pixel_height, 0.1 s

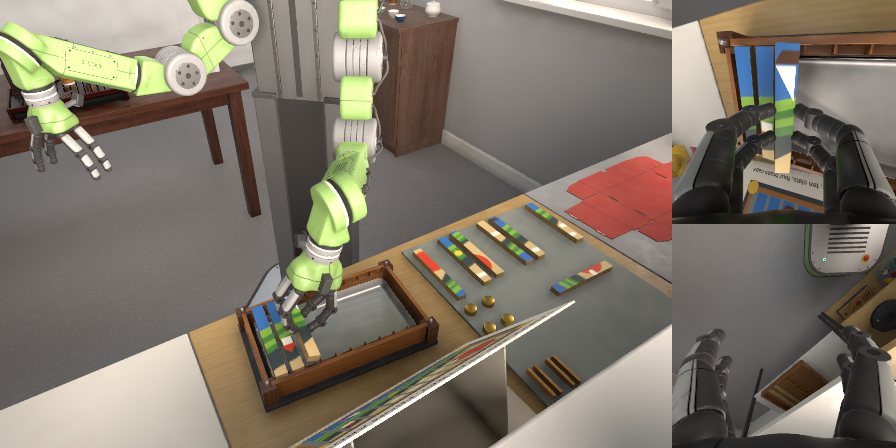R -598 487 859, 0 100 0, 96 0 -28, 126, tips 18 -74 147, 18 74 147, -18 74 147, -18 -74 147. L -87 637 539, -31 94 -13, 87 34 37, 17, tips 19 17 146, 18 -16 145, -18 -17 146, -18 17 146. Base. Camera 721, -2 61 79, 100 3 0

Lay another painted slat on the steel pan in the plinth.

R072165235 L299321078500499501485t500493498i500510497m500511496r500488496 B500500500
